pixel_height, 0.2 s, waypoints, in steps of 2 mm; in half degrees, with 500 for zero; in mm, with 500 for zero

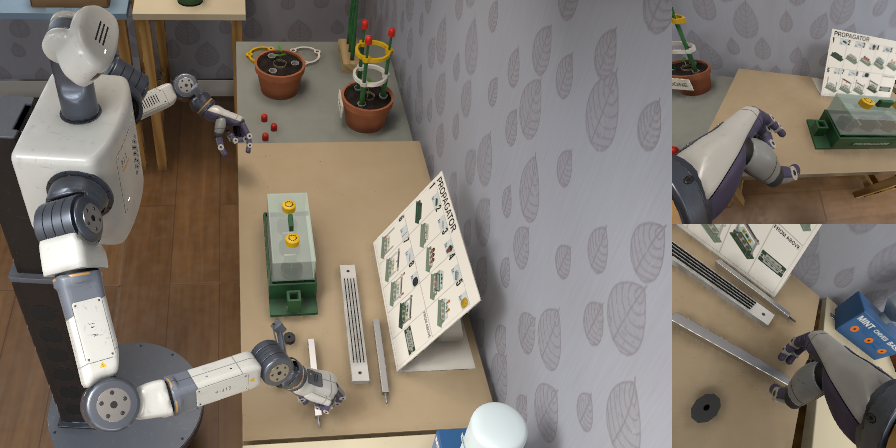R 54 1479 916, -1 100 6, 100 1 10, 41, tips 16 21 124, 23 75 125, 6 78 124, -10 40 65, -21 39 59. L -189 1374 1639, 23 71 -67, -95 0 -32, 33, tips 15 -14 124, 15 -80 125, 6 -44 75, -10 -40 66, -21 -39 60. Camera 2295, 5 71 70, 100 -7 0

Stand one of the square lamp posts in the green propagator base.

R316398408500500500498t500503500i500497500m500496500r500501501l500499501 L235149460500500500499t500500500i500500500m500500500r500500500l499500499
